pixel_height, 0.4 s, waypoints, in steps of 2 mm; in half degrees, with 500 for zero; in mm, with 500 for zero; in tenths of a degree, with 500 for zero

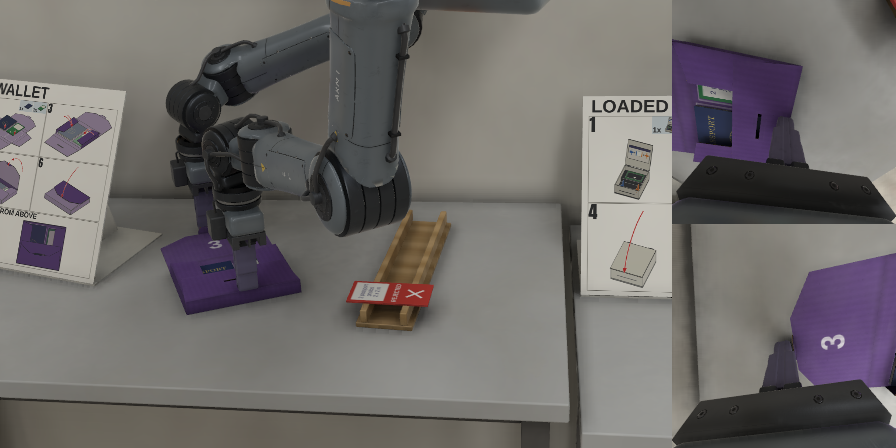R -263 767 1697, -2 100 8, 30 9 -95, 0. L -174 752 1444, 0 100 -1, 30 -1 -95, 0. Base. Camera 1585, -2 42 91, 100 6 0

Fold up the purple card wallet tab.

R206221407499500500500 L247283414499500500501 B500500500
